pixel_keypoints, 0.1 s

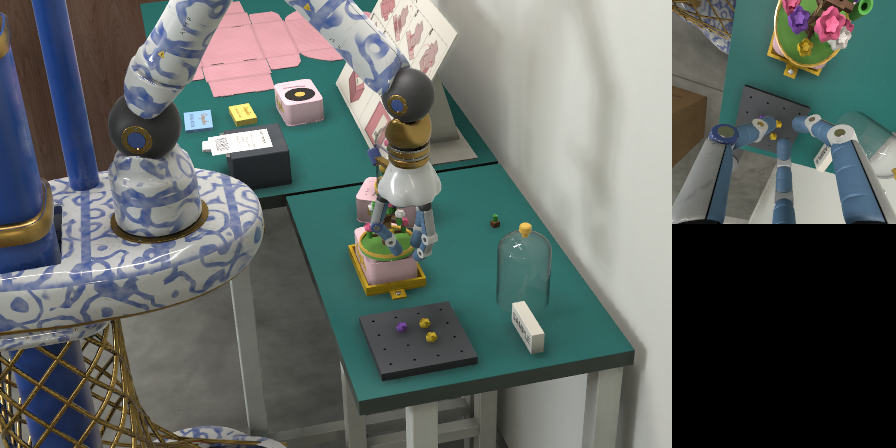R 112 33 1689, 5 84 54, 100 -6 1, 23, tips 0 -19 147, 17 10 147, -17 10 147. Base. Camera 1053, -5 -85 -53

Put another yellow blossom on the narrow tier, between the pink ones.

R584478485572583485598578486i500500500m500500500 B500500500
